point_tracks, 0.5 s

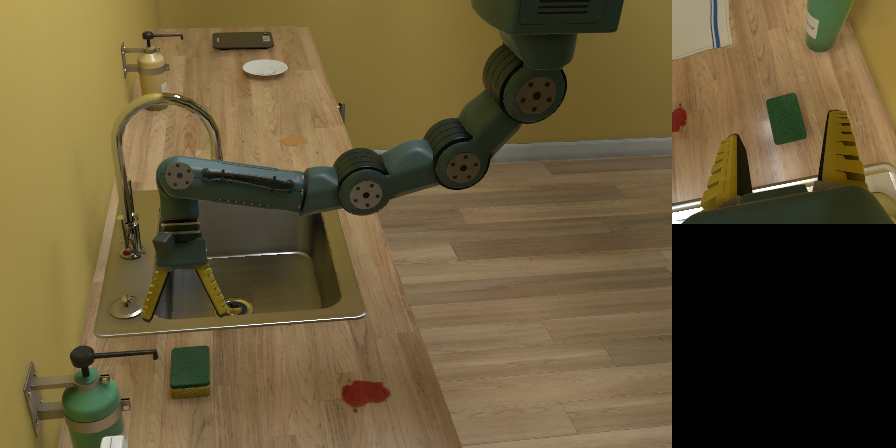R -250 156 1245, 5 100 2, -99 5 -13, 92. Base. Camera 1822, 2 -85 -53
0: (180.6, 245.1, 1.242)
1: (218.6, 315.0, 1.252)
2: (150.0, 319.6, 1.237)
base: (0.000, 0.000, 0.000)

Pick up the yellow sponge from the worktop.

0: (181.6, 256.2, 1.254)
1: (219.2, 325.3, 1.264)
2: (151.3, 330.0, 1.249)
